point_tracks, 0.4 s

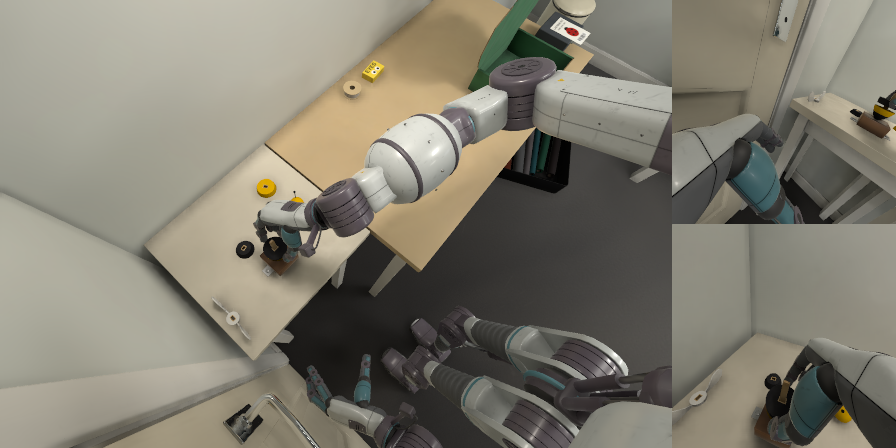R -143 50 738, -26 62 74, -78 -58 21, 35, tips 22 19 153, 21 94 155, 9 55 79. L 9 364 793, -16 -47 87, 97 -21 7, 119, tips 21 14 152, 30 -130 154, 6 -130 154. Base. Camera 1611, 2 -36 -93
0: (280.9, 211.8, 0.649)
1: (283.0, 251.4, 0.732)
2: (265.7, 237.5, 0.744)
3: (0.022, 0.019, 0.153)
4: (0.021, 0.094, 0.155)
5: (0.009, 0.055, 0.079)
10: (347.7, 413.7, 0.688)
11: (365.0, 359.9, 0.797)
12: (311.6, 373.3, 0.788)
13: (0.021, 0.014, 0.152)
14: (0.030, -0.130, 0.154)
15: (0.006, -0.130, 0.154)
base: (0.000, 0.000, 0.000)

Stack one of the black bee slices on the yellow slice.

0: (281.7, 213.5, 0.657)
1: (285.1, 253.8, 0.739)
2: (264.7, 237.3, 0.753)
3: (0.022, 0.013, 0.153)
4: (0.021, 0.103, 0.155)
5: (0.009, 0.055, 0.086)
10: (347.7, 413.7, 0.688)
11: (364.9, 359.9, 0.797)
12: (311.6, 373.2, 0.788)
